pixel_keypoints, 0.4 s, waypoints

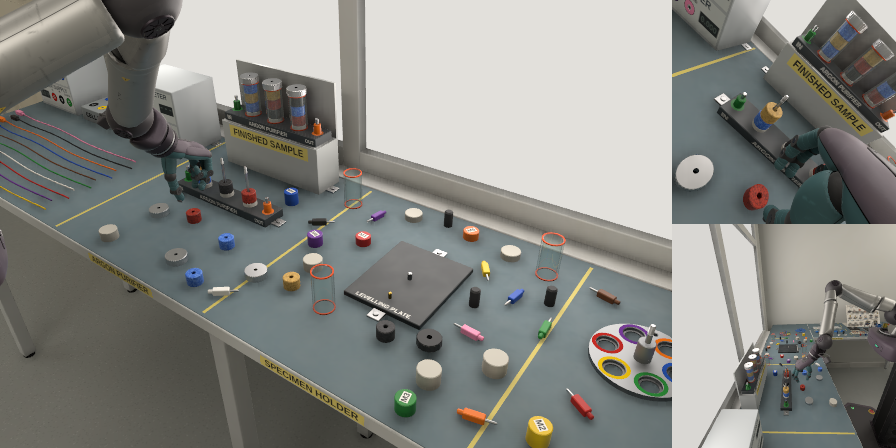R -296 -71 1204, 4 84 55, 49 -49 72, 38, tips 15 20 124, 24 73 125, 6 73 125, -10 40 66, -21 39 60. Base. Camera 665, -4 -84 -55

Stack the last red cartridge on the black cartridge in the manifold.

R346398521346487518367465521t500499500i500500500r500500500l500501499 B500500500
